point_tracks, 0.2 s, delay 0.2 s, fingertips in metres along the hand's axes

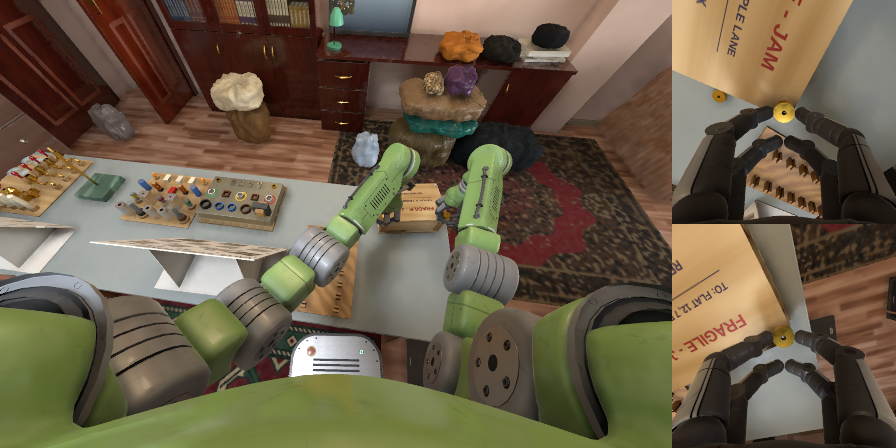R 382 -21 773, 0 52 85, 92 33 -20, 22, tips 19 -19 147, 18 20 147, -18 8 144, -18 -8 143. L 159 -22 772, 0 52 85, 43 77 -47, 23, tips 18 19 147, 18 -20 148, -18 -9 144, -18 8 143. Base. Camera 761, 0 -52 -85
0: (462.6, 195.0, 0.671)
1: (439.5, 215.0, 0.777)
2: (452.1, 218.9, 0.769)
3 thumb: (0.019, -0.019, 0.147)
4 index: (0.018, 0.020, 0.147)
5 middle: (-0.018, 0.008, 0.144)
6 ring: (-0.018, -0.008, 0.143)
10: (388.1, 194.6, 0.670)
11: (384.4, 221.3, 0.762)
12: (377.7, 211.9, 0.782)
13 thumb: (0.018, 0.019, 0.147)
14 index: (0.018, -0.020, 0.148)
15 middle: (-0.018, -0.009, 0.144)
16 ring: (-0.018, 0.008, 0.143)
base: (0.000, 0.000, 0.000)

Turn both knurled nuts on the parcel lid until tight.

0: (467.8, 193.9, 0.668)
1: (444.3, 219.2, 0.764)
2: (456.4, 213.0, 0.777)
3 thumb: (0.019, -0.024, 0.147)
4 index: (0.018, 0.026, 0.147)
5 middle: (-0.018, 0.022, 0.146)
6 ring: (-0.018, -0.022, 0.146)
10: (392.5, 196.3, 0.663)
11: (392.5, 220.1, 0.761)
12: (377.1, 216.5, 0.769)
13 thumb: (0.018, 0.025, 0.146)
14 index: (0.018, -0.025, 0.147)
15 middle: (-0.018, -0.022, 0.146)
16 ring: (-0.018, 0.022, 0.146)
